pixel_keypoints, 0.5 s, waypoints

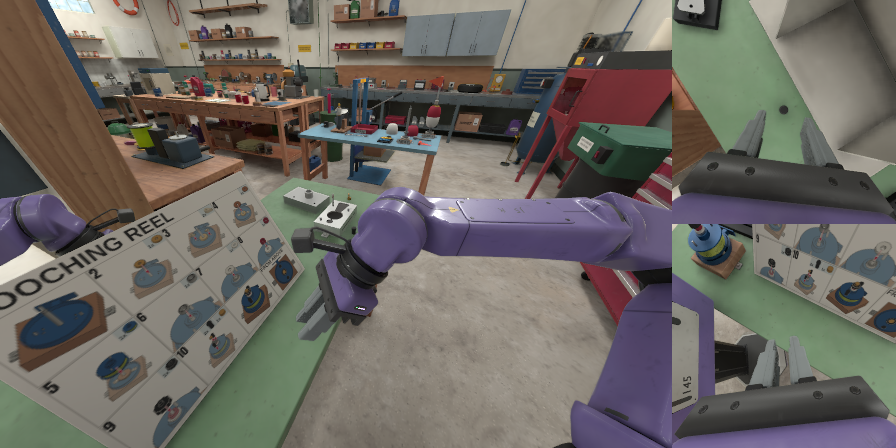R -43 157 351, -56 75 35, -26 -56 79, 18. L -435 123 522, 38 63 68, 43 53 -73, 50. Base. Camera 495, 0 -81 -58

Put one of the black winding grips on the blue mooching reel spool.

R517571500 L266540524318593534322570507 B500500500
